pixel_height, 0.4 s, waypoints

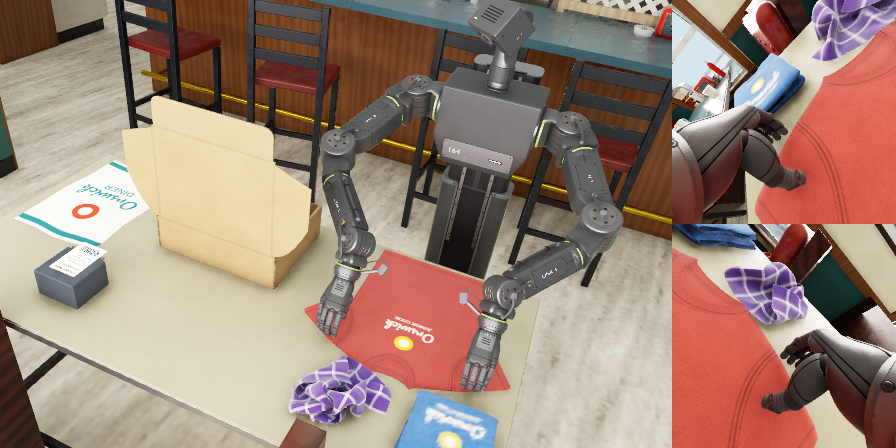R 98 1005 1012, 0 100 0, -40 0 -91, 55, tips 13 6 105, 18 73 106, 3 73 105, -10 74 102, -23 75 92. L 394 1006 882, 0 100 0, 40 0 92, 55, tips 13 -6 104, 18 -73 106, 3 -73 105, -10 -74 102, -23 -75 91. Base. Camera 1031, 5 58 82, 100 -9 0

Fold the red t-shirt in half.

R338324017500500500501t500500500i500500500m500500500r500500500 L468373017500500500501t500500500i500500500m500500500r500500500l500500500 B500500500
